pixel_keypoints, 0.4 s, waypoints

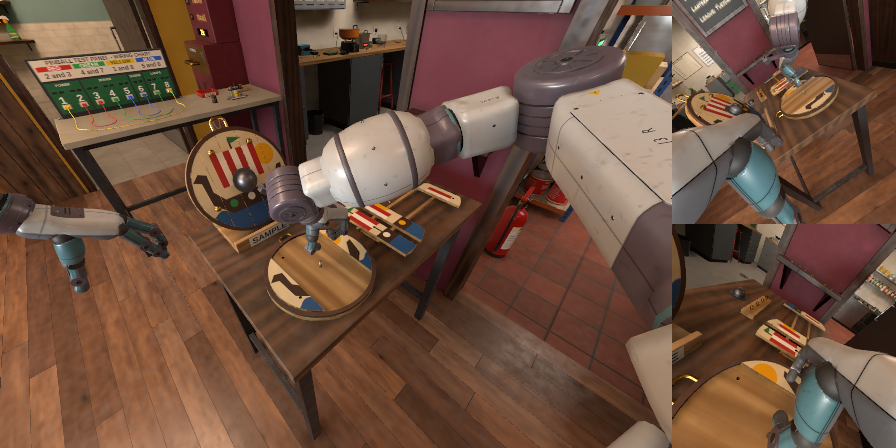R -21 50 695, -2 75 66, 72 -45 53, 32, tips 24 22 137, 24 94 138, 9 54 92. L -439 88 531, 0 76 66, -77 42 -49, 119, tips 21 14 152, 30 -130 154, 6 -130 154. Base. Head -23 41. Camera 1384, 0 -76 -65

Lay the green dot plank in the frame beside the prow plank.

R532437627522494613535481614t500500500i499499500m500500500 L252495500t500500500i500500500m500500500 B500500500
